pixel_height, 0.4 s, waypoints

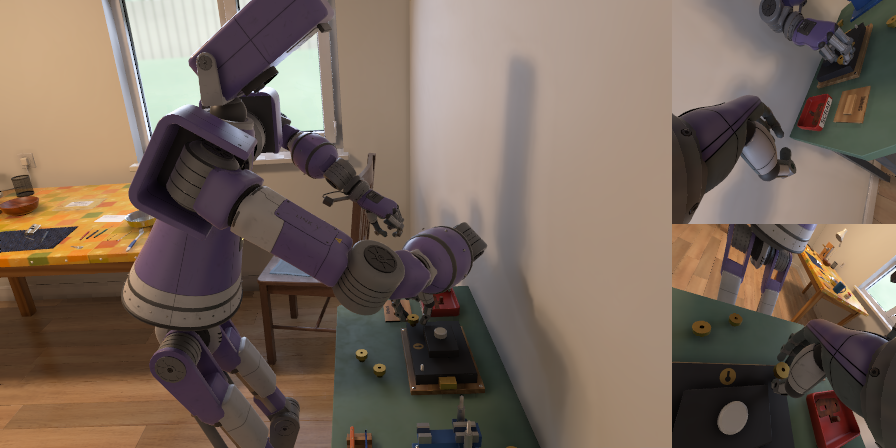R 136 625 934, 1 100 1, -85 0 52, 30, tips 16 24 124, 24 69 125, 6 70 125, -10 40 66. L 118 549 1210, 34 94 6, -71 21 67, 10, tips 18 -29 107, 18 -64 108, 6 -44 74, -10 -41 66. Base. Camera 686, -2 38 92, 100 6 0

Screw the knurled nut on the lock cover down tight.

R413316061499430500489t499506500i500496500m500493500r500501499 L391236137500500500500t500501500i500500500m500500500r500500499 B499500500
